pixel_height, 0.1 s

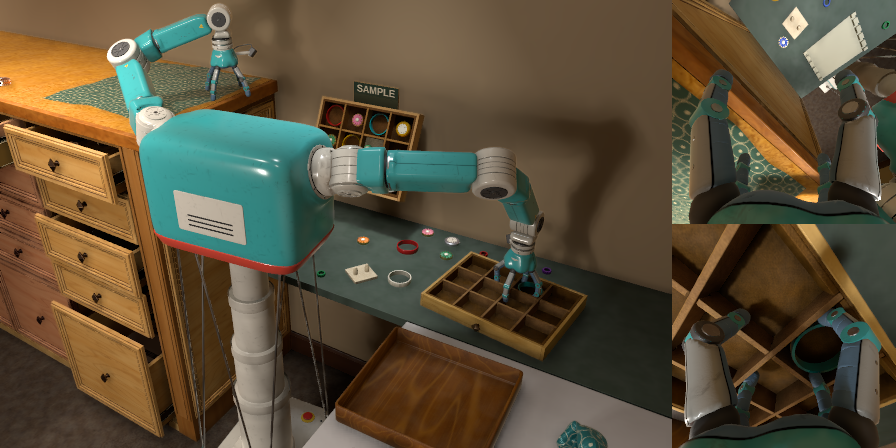R 471 984 1339, 0 100 1, 76 1 -65, 95, tips 0 -54 123, 54 0 123, 0 54 123, -54 0 123. L -340 560 1795, 0 100 0, 90 0 -43, 126, tips 0 73 123, 73 0 123, 0 -73 123, -73 0 123. Base. Camera 1021, -1 50 87, 100 2 0

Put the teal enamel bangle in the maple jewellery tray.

R514289031500500500485t500500500i492500500m500492500r500500499 L227089461 B500500500
